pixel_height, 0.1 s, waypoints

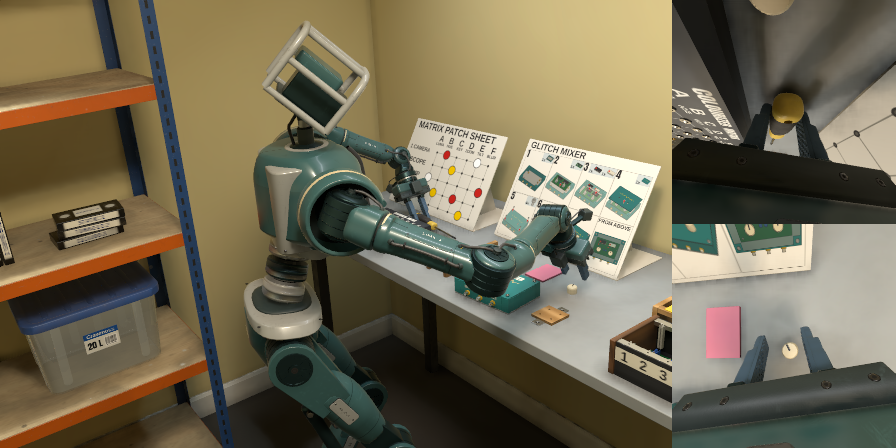R 514 776 1515, 38 85 36, 68 1 -73, 42. L 198 808 2032, 26 85 -46, 87 1 49, 32. Base. Camera 828, -3 37 93, 100 9 0

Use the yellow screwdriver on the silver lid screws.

R574270053 L420217021500500500468 B500500500
